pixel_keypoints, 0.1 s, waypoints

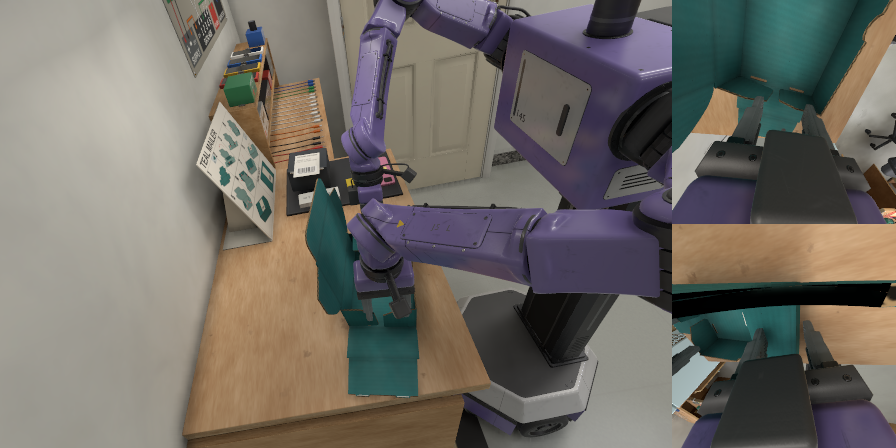R 88 17 810, 15 88 46, 1 -46 89, 53. L 95 159 654, 16 72 67, 99 -13 -9, 56. Base. Camera 642, -15 -73 -67

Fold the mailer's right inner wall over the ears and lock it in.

R531438501537520505535499498 L544561491571618492526626491 B500500500
